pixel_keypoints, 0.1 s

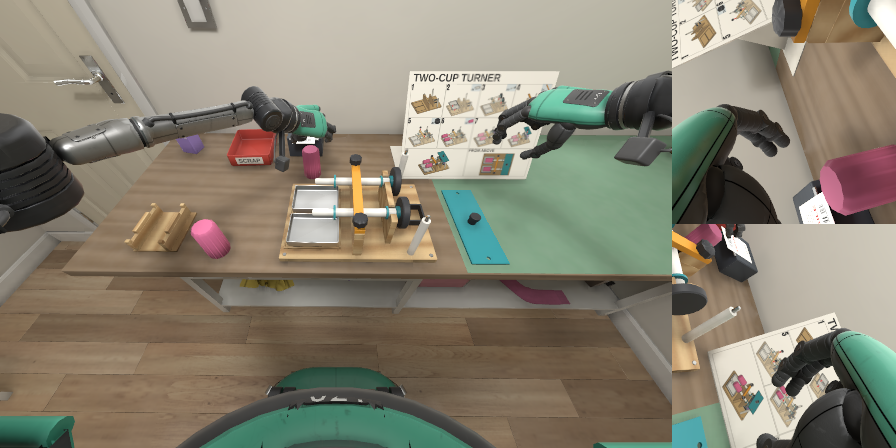R 352 -157 443, 6 24 97, -69 -69 22, 41, tips 15 19 124, 24 75 126, 6 75 126, -10 40 66, -22 39 60. L -71 -242 635, -18 -11 98, -97 17 -16, 78, tips 15 0 125, 23 -93 125, 7 -93 126, -10 -40 66, -22 -39 59. Base. Head 0 46. Camera 493, 0 -62 -78

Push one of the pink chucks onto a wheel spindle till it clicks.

R733309499688393501664368498t500500500i500499499m500500500l500500500 L478359548458376537488369536t500500500i500501501m500500500r500500500l500500499 B500500500
